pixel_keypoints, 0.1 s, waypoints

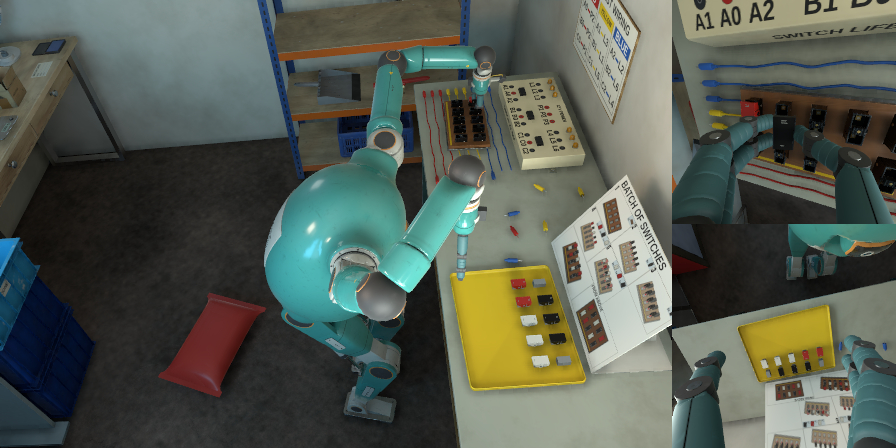R 287 54 1307, 12 66 74, 17 -75 64, 126, tips 0 -75 146, 12 74 147, -12 74 147. L 507 -438 2053, 13 41 90, -3 91 -41, 17, tips 0 17 144, 12 -17 146, -12 -17 146. Base. Camera 2188, -12 -66 -74

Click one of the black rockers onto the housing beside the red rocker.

R626481500 L642283504639319506638310503t500473485i500522490m500522490 B500500500
